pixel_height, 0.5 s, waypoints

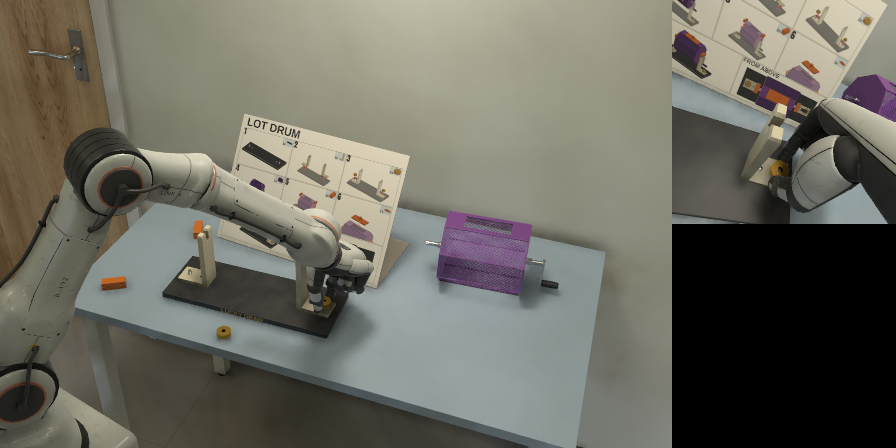R -12 1071 1242, -15 99 5, 55 4 83, 10, tips 20 45 176, 22 88 178, 10 64 88, -14 61 79, -31 59 72. Base. Camera 1116, 1 58 82, 100 -1 0

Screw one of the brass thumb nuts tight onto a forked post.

R325297045499513500490t506540484i508461482m500499501r500500499l501500500 B500500500
